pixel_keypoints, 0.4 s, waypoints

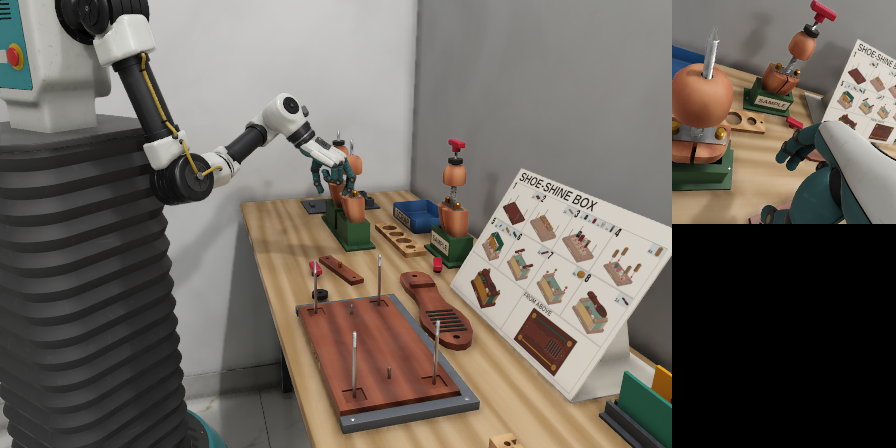R -7 -87 1336, 6 89 45, 97 5 -22, 47, tips 15 16 124, 24 78 125, 6 78 125, -10 40 66, -22 39 59. Base. Camera 536, -1 -94 -33

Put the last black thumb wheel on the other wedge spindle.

R491376494480445495509446494t500500500i500501500m500499500r500501499l501500499 B466501501
